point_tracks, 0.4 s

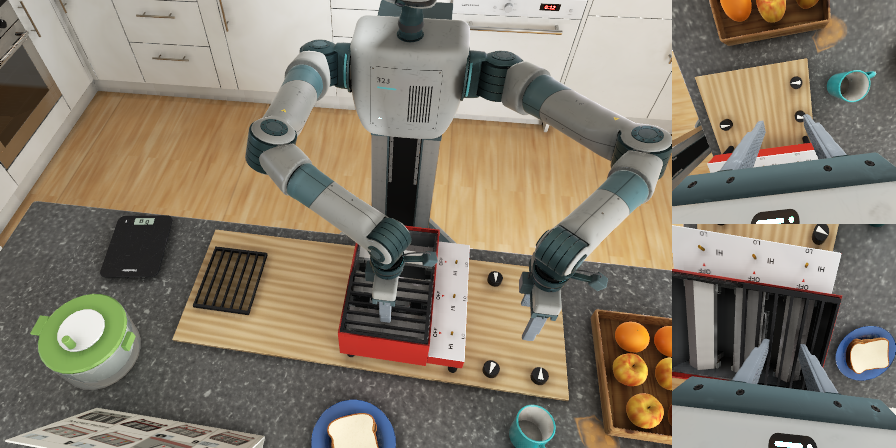R 117 185 1235, 7 59 80, -18 80 -57, 55. L 417 205 1167, 6 61 79, -18 79 -59, 72. Base. Camera 2193, -5 -61 -79
0: (386.4, 277.0, 1.139)
1: (388.2, 289.5, 1.257)
2: (384.1, 318.4, 1.214)
10: (540.8, 289.4, 1.072)
11: (527.8, 336.9, 1.140)
12: (526.7, 299.3, 1.194)
base: (0.000, 0.000, 0.000)

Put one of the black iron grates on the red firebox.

0: (388.5, 277.7, 1.146)
1: (388.6, 293.8, 1.259)
2: (385.4, 316.5, 1.224)
10: (540.5, 289.7, 1.072)
11: (527.7, 337.1, 1.140)
12: (526.6, 299.5, 1.194)
